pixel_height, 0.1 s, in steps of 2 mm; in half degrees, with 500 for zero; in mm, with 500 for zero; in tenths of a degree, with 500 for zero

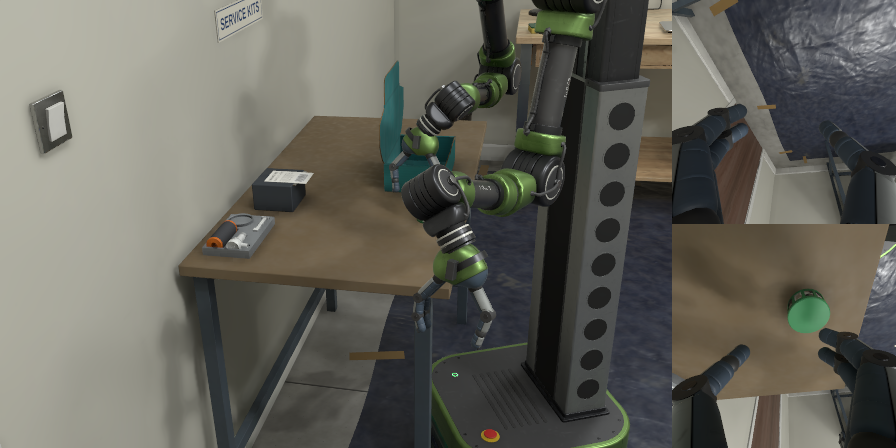R 163 715 1699, -16 95 -28, 92 3 -39, 76, tips 0 -47 145, 12 46 146, -12 46 146. L 161 701 1051, -15 98 -16, 83 3 -56, 79, tips 0 48 146, 12 -48 147, -12 -48 147. Base. Camera 1596, -2 43 90, 100 4 0

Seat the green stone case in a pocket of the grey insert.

R429189437498501497501t500500500i500500500m500500500 L449330447500500500501t500500500i500500500m500499500 B500500500
